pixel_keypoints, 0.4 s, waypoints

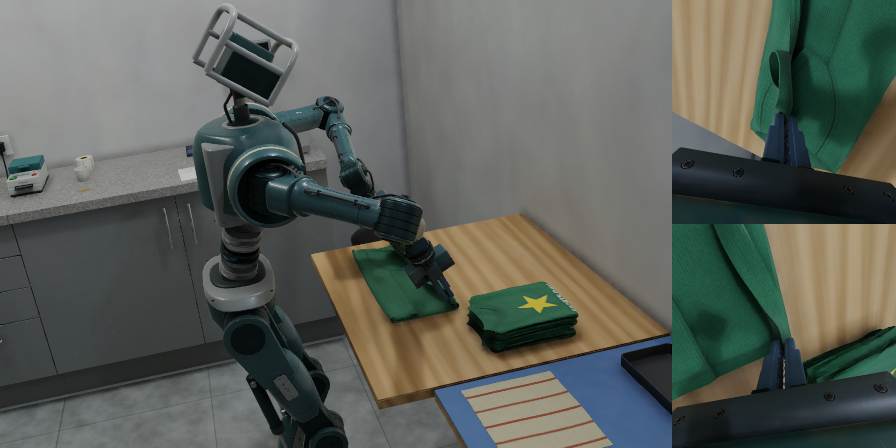R 276 173 1874, 52 74 42, 83 -56 -3, 4. L 144 31 2133, 47 77 43, -86 52 0, 3. Base. Camera 970, -11 -91 -39

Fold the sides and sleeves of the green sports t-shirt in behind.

R582558502602612502612601501 L524482504542531504547527504 B500500500
